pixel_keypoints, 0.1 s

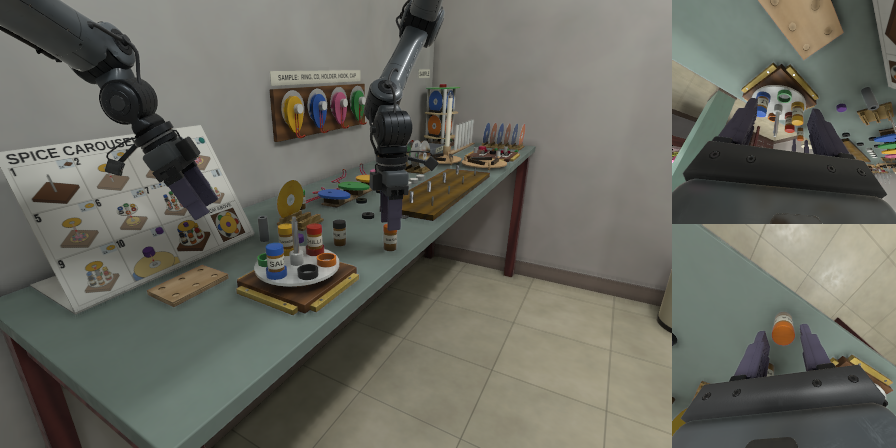R 125 -7 912, 3 94 35, 17 34 -93, 44. L -243 -37 730, 48 81 34, -8 -35 93, 70. Base. Camera 1164, -3 -94 -35

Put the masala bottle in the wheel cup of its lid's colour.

R554425505549494505557509505 L327384500 B500500500
